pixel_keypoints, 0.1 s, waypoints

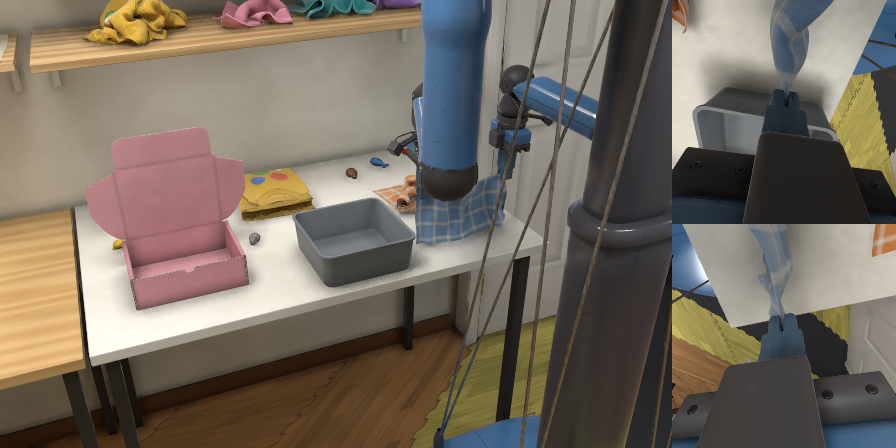R 398 -119 1570, 1 85 53, -36 -49 79, 3. L 198 -72 1507, 1 85 53, 36 49 -79, 2. Base. Camera 1584, -3 -88 -48

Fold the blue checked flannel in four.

R683347475678422476671413479 L595373470592448475589444472 B500500500
